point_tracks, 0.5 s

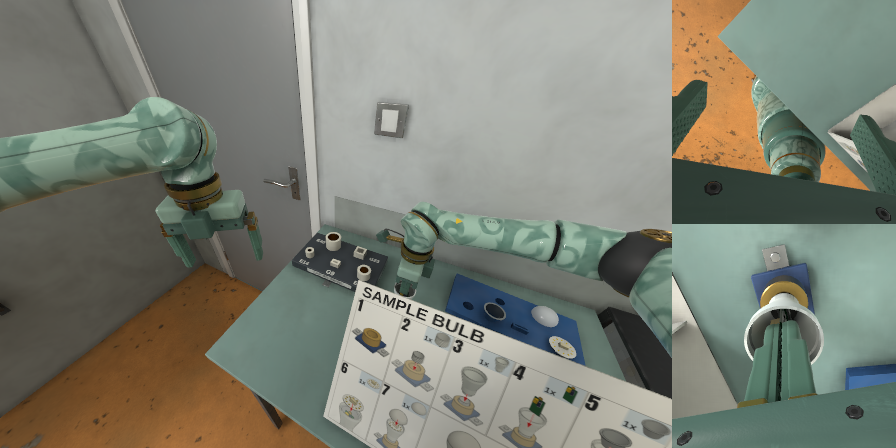R 179 167 583, 0 80 60, 45 -53 72, 1. L -203 58 409, 0 80 60, 99 -9 11, 110. Base. Camera 590, 0 -80 -60
0: (413.7, 254.1, 0.511)
1: (402.9, 290.1, 0.576)
2: (404.7, 284.2, 0.591)
10: (199.6, 197.6, 0.336)
11: (260.2, 251.0, 0.416)
12: (185.6, 258.2, 0.401)
base: (0.000, 0.000, 0.000)

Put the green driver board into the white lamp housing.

0: (413.9, 254.2, 0.511)
1: (402.3, 292.4, 0.570)
2: (405.4, 282.2, 0.596)
10: (199.4, 197.6, 0.336)
11: (260.1, 251.0, 0.416)
12: (185.5, 258.2, 0.401)
